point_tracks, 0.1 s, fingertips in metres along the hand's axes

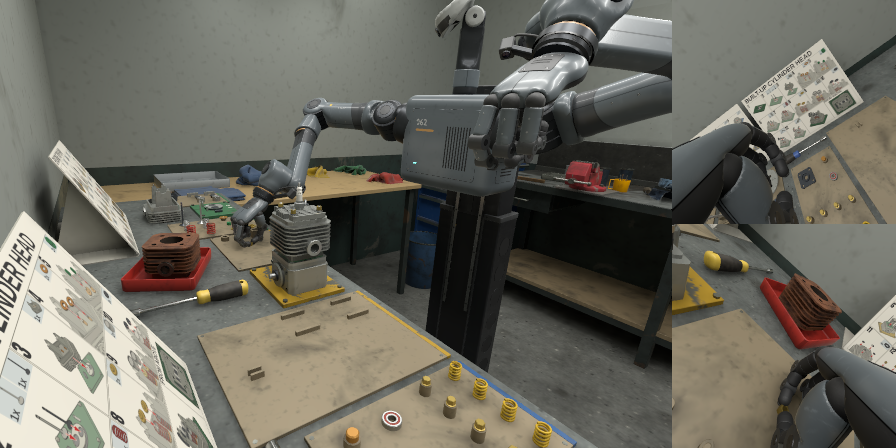R -248 62 1059, -3 96 29, -74 18 -65, 0, tips 17 34 107, 25 55 109, 6 44 69, -13 40 61. L 201 -64 441, -3 96 29, 77 -16 62, 6, tips 17 -30 108, 25 -62 109, 6 -44 75, -13 -40 66. Base. Camera 379, 4 -95 -29
0: (246.8, 204.0, 1.024)
1: (251.6, 243.8, 1.066)
2: (245.4, 245.3, 1.053)
3 thumb: (0.017, 0.034, 0.107)
4 index: (0.025, 0.055, 0.109)
5 middle: (0.006, 0.044, 0.069)
6 ring: (-0.013, 0.040, 0.061)
10: (521.1, 60.2, 0.406)
11: (508.0, 168.3, 0.449)
12: (497.5, 169.9, 0.433)
13 thumb: (0.017, -0.030, 0.108)
14 index: (0.025, -0.062, 0.109)
15 middle: (0.006, -0.044, 0.075)
16 ring: (-0.013, -0.040, 0.066)
base: (0.000, 0.000, 0.000)

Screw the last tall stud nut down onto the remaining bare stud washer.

0: (246.7, 201.0, 1.021)
1: (251.5, 241.1, 1.063)
2: (245.1, 242.6, 1.050)
3 thumb: (0.018, 0.038, 0.105)
4 index: (0.025, 0.051, 0.107)
5 middle: (0.006, 0.044, 0.067)
6 ring: (-0.013, 0.040, 0.059)
10: (521.1, 60.3, 0.406)
11: (508.0, 168.4, 0.449)
12: (497.5, 170.0, 0.433)
13 thumb: (0.017, -0.031, 0.108)
15 middle: (0.006, -0.043, 0.074)
